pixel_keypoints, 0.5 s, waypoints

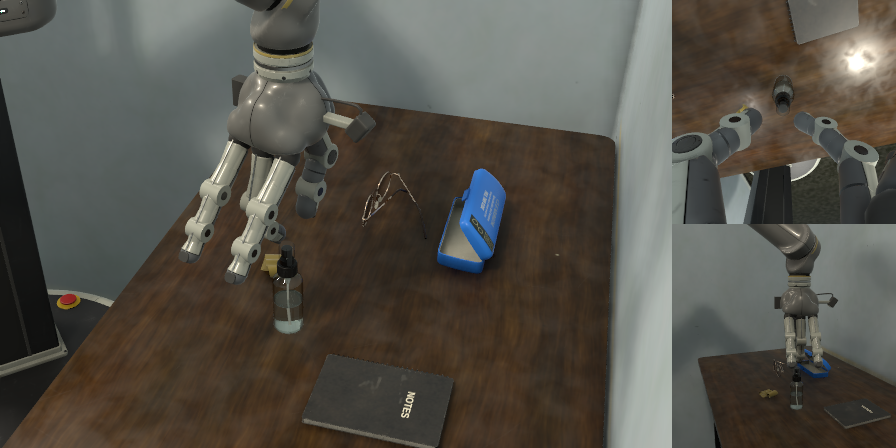R -54 -9 991, -1 82 57, -56 46 -68, 33, tips 0 -36 176, 30 125 157, 0 21 178, -30 125 157. Camera 1444, 1 -83 -56

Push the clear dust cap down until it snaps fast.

R449343500460476493442497507t500509500i500500500m500489500r500500500
